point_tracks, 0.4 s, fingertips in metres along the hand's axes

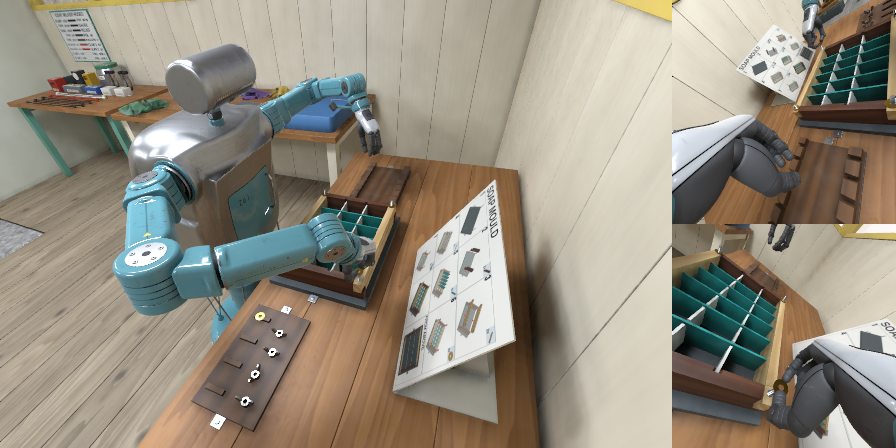R 57 119 740, 6 78 63, 68 -49 55, 7, tips 18 31 107, 18 61 108, 6 45 65. L 114 -257 1088, 7 78 63, -54 -50 67, 18, tips 15 -30 124, 21 -63 126, 4 -63 125. Base. Camera 660, -7 -78 -63
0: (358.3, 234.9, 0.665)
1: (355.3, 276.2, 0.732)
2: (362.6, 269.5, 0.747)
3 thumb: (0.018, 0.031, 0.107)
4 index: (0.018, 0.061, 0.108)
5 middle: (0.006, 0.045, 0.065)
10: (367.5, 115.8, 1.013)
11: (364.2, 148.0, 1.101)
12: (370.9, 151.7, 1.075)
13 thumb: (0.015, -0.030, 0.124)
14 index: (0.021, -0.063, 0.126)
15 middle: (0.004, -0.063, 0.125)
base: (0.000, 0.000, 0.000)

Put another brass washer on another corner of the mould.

0: (357.9, 237.2, 0.669)
1: (356.6, 277.2, 0.738)
2: (361.8, 272.3, 0.749)
3 thumb: (0.017, 0.032, 0.105)
4 index: (0.019, 0.057, 0.106)
5 middle: (0.006, 0.045, 0.064)
10: (367.5, 115.9, 1.013)
11: (364.2, 148.1, 1.101)
12: (370.9, 151.8, 1.075)
14 index: (0.021, -0.064, 0.126)
